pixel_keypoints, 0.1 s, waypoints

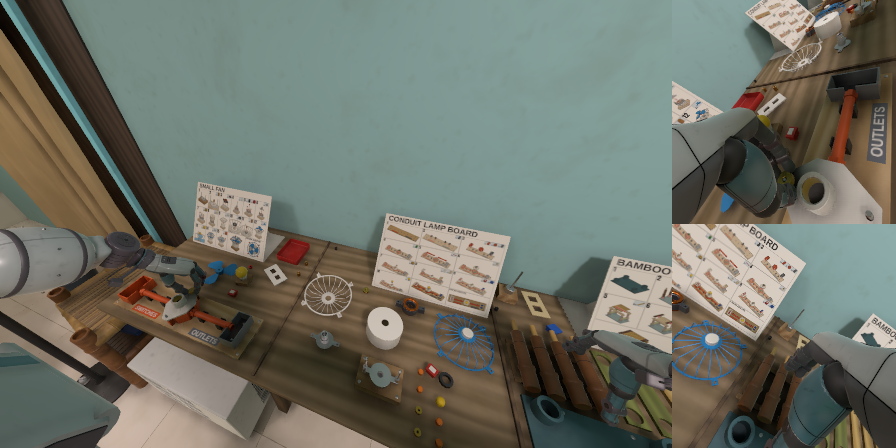R 557 336 491, -2 84 54, 34 -50 80, 119, tips 21 -14 152, 30 130 154, 6 130 154. L -528 234 812, -1 80 60, -90 26 -35, 15, tips 22 -40 153, 34 -74 155, 9 -76 154. Base. Camera 1552, 0 -80 -60

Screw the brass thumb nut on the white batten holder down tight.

R792683498771783499735682499t500500500i500500500m500500500 L341561500352595507358594495t502475491i497514495m499511495 B500500500
